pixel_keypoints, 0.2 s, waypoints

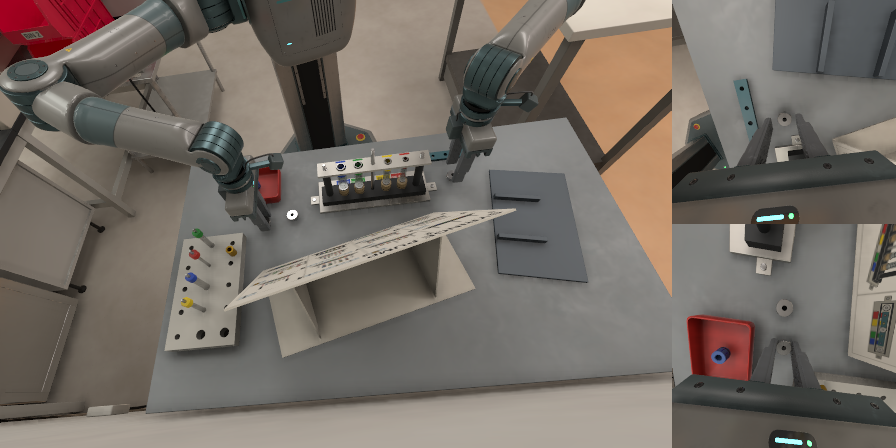R -174 -9 751, 11 46 88, 7 88 -47, 26. L 286 -133 739, 11 46 88, 7 88 -47, 44. Camera 659, -10 -46 -88

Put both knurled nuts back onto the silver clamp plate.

R411453500429488492428498508 L630368514
